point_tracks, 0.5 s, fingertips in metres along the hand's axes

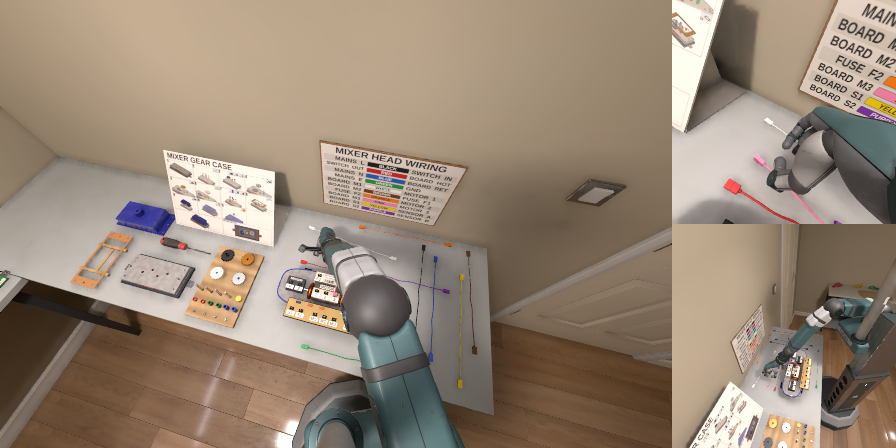R -66 80 969, -38 45 81, 24 -79 56, 7, tips 17 31 107, 18 62 108, 6 44 74. Base. Head 82 58. Camera 930, 0 -53 -85
0: (328.7, 231.0, 0.872)
1: (315.7, 248.5, 0.961)
2: (317.8, 242.1, 0.977)
3 thumb: (0.017, 0.031, 0.107)
4 index: (0.018, 0.062, 0.108)
5 middle: (0.006, 0.044, 0.074)
base: (0.000, 0.000, 0.000)
head: (1.432, 1.014)

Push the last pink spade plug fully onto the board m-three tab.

0: (329.6, 232.1, 0.881)
1: (315.7, 248.2, 0.970)
2: (317.4, 243.7, 0.982)
3 thumb: (0.019, 0.039, 0.104)
4 index: (0.020, 0.052, 0.104)
5 middle: (0.006, 0.044, 0.073)
